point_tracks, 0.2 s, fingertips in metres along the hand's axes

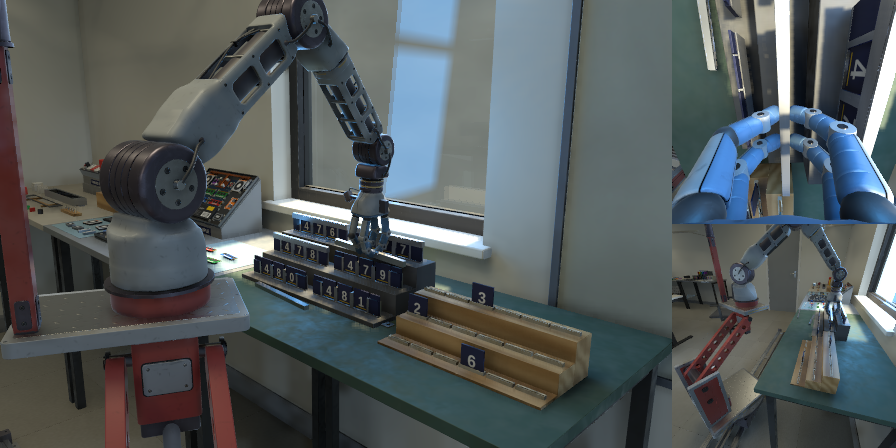R 80 64 1441, -3 97 25, 73 -15 67, 5, tips 19 -10 146, 18 11 146, -18 11 145, -18 -10 146. Base. Camera 516, 0 -98 -22
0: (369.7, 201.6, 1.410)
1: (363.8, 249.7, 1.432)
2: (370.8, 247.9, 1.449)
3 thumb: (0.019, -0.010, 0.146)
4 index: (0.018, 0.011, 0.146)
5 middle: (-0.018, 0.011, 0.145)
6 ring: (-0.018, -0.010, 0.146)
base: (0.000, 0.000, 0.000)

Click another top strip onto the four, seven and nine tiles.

0: (369.9, 204.1, 1.411)
1: (364.8, 252.0, 1.435)
2: (370.3, 250.5, 1.448)
3 thumb: (0.019, 0.011, 0.134)
4 index: (0.018, -0.018, 0.128)
5 middle: (-0.018, -0.018, 0.129)
6 ring: (-0.018, 0.020, 0.128)
